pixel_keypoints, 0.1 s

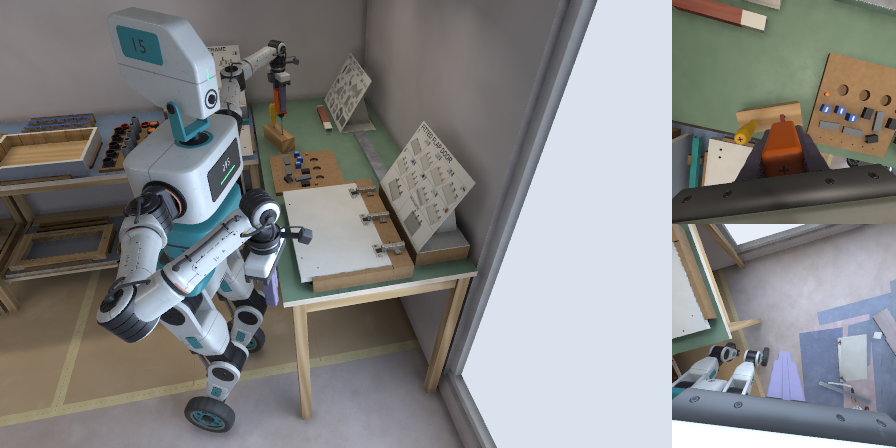R -145 170 964, -1 77 64, -19 62 -76, 0. L -253 -535 1944, -2 77 64, 56 54 -63, 42. Base. Camera 1028, 1 -77 -64

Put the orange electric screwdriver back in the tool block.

R430554500 L442288502445327508443325495 B500500500
